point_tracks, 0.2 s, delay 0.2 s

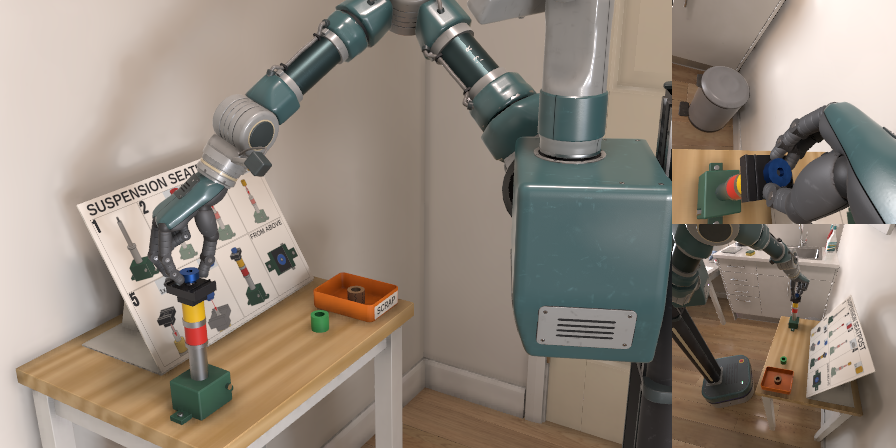R -209 67 1209, 3 93 37, -91 18 -37, 20, tips 16 27 124, 24 63 125, 6 62 125, -10 43 56, -22 41 51. Base. Camera 1469, -3 -93 -36
0: (179.3, 190.2, 1.165)
1: (201.2, 267.5, 1.216)
2: (173.6, 273.1, 1.201)
3: (0.016, 0.027, 0.124)
4: (0.024, 0.063, 0.125)
5: (0.006, 0.062, 0.125)
6: (-0.010, 0.043, 0.056)
7: (-0.022, 0.041, 0.051)
base: (0.000, 0.000, 0.000)

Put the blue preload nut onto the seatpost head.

0: (178.3, 189.5, 1.166)
1: (195.0, 269.5, 1.209)
2: (177.6, 269.5, 1.211)
3: (0.016, 0.042, 0.120)
4: (0.022, 0.054, 0.122)
5: (0.006, 0.058, 0.123)
6: (-0.011, 0.043, 0.056)
7: (-0.021, 0.041, 0.051)
